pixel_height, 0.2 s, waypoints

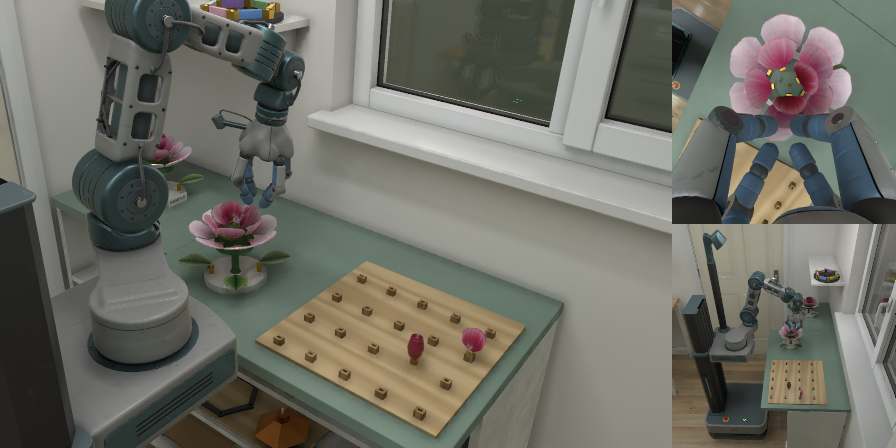R -129 565 1181, -16 99 2, 76 11 64, 24, tips 0 -22 157, 22 0 157, 0 22 157, -22 0 157. Base. Camera 771, 2 47 88, 100 -4 0

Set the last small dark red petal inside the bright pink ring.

R281201206499490501499t500500500i501500500m500500500r499500500 B500500500
